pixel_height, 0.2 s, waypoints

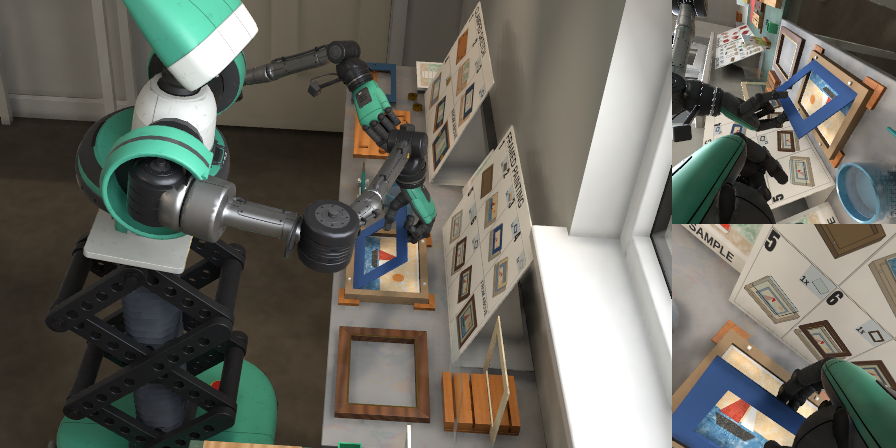R 178 1212 1549, -47 88 2, 88 47 -4, 30, tips 14 24 124, 23 69 125, 6 70 126, -10 41 65, -22 40 58. L 168 1139 1768, 65 76 -3, 4 1 100, 26, tips 15 -18 124, 15 -75 125, 6 -43 74, -10 -40 66, -22 -39 60. Base. Camera 1316, 3 61 79, 100 -4 0

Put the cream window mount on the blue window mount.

R403238082500500495501t500500500m500500500r500500501l500500502 L390141177500500500501t500501500i500499500m500500500r500500500l500500500 B500500500
